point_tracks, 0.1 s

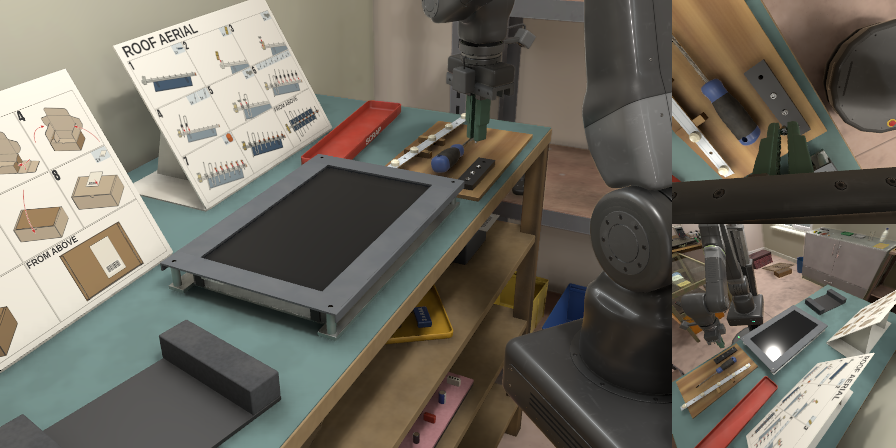R 234 -154 1251, 3 88 47, 53 38 -76, 7. Base. Camera 549, -4 -88 -47
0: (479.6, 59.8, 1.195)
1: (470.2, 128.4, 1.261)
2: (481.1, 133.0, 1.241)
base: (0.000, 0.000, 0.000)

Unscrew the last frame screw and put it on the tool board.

0: (487.3, 63.7, 1.236)
1: (480.4, 130.2, 1.301)
2: (486.0, 134.0, 1.284)
